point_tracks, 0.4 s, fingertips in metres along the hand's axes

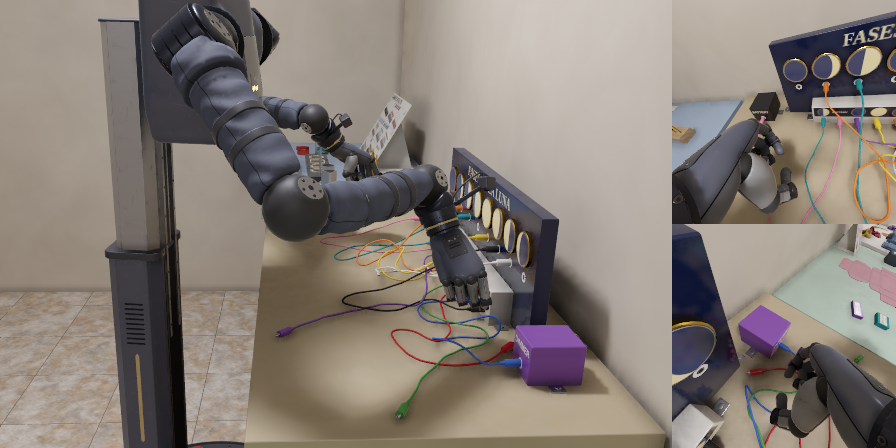R 244 136 1179, 25 82 52, 23 47 -85, 12, tips 17 28 106, 17 67 108, 6 43 74, -10 40 66, -22 39 59. L 73 -79 1684, 17 98 2, -81 15 -57, 10, tips 17 -29 106, 18 -65 108, 6 -44 74, -10 -40 66, -22 -39 59. Base. Camera 558, 2 -96 -30
0: (464.1, 246.0, 1.117)
1: (471.1, 295.7, 1.193)
2: (478.5, 306.1, 1.165)
3 thumb: (0.017, 0.028, 0.106)
4 index: (0.017, 0.067, 0.108)
5 middle: (0.006, 0.043, 0.074)
6 ring: (-0.010, 0.040, 0.066)
7 little: (-0.022, 0.039, 0.059)
10: (356.1, 143.7, 1.682)
11: (359.6, 191.9, 1.676)
12: (369.1, 190.4, 1.693)
13 thumb: (0.017, -0.029, 0.106)
14 index: (0.018, -0.065, 0.108)
15 middle: (0.006, -0.044, 0.074)
16 ring: (-0.010, -0.040, 0.066)
17 little: (-0.022, -0.039, 0.059)
base: (0.000, 0.000, 0.000)

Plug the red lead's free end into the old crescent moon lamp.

0: (470.9, 280.4, 1.103)
1: (478.4, 329.9, 1.176)
2: (487.0, 340.5, 1.149)
7 little: (-0.021, 0.039, 0.059)
10: (356.2, 143.7, 1.682)
11: (359.7, 191.9, 1.676)
12: (369.2, 190.4, 1.693)
13 thumb: (0.017, -0.030, 0.106)
16 ring: (-0.010, -0.041, 0.066)
17 little: (-0.021, -0.039, 0.059)
